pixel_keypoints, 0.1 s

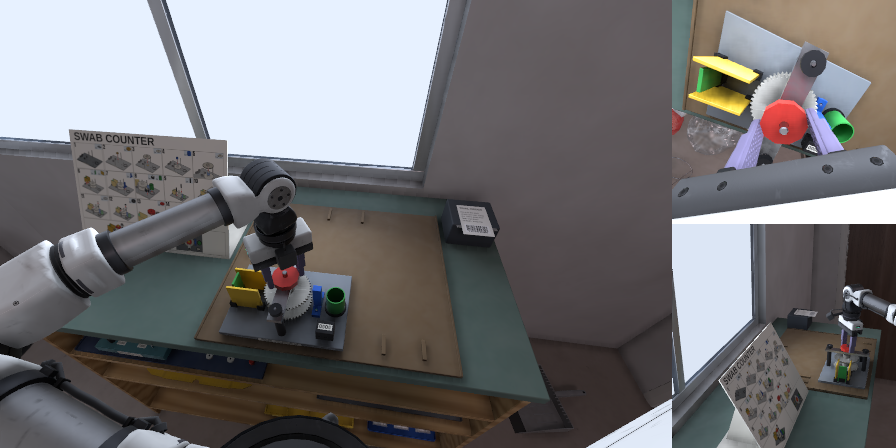R -102 104 584, -1 71 70, 88 -33 35, 54. Base. Head -20 43. Camera 595, 0 -73 -69

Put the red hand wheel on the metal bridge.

R441515502429588499467564505 B500500500 E499500
